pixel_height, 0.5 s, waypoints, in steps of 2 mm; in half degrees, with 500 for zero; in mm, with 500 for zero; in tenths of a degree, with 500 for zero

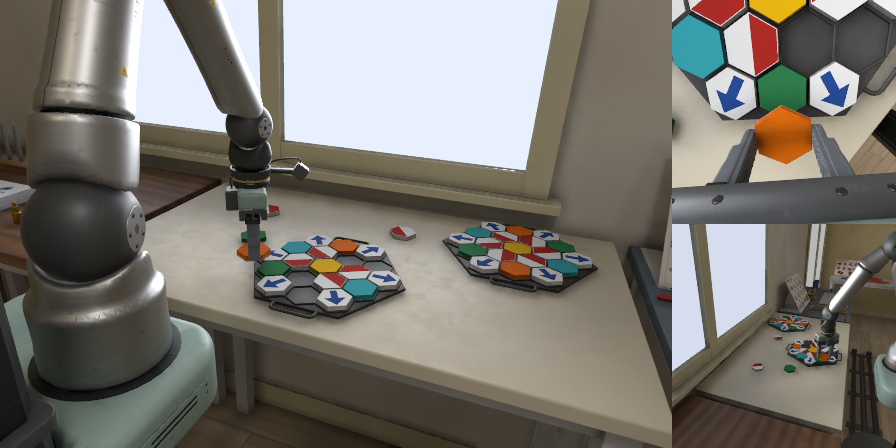R -140 388 801, 0 100 0, 19 0 -98, 53. Base. Camera 1295, 1 39 92, 100 -3 0

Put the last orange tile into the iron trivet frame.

R297270447500504500492
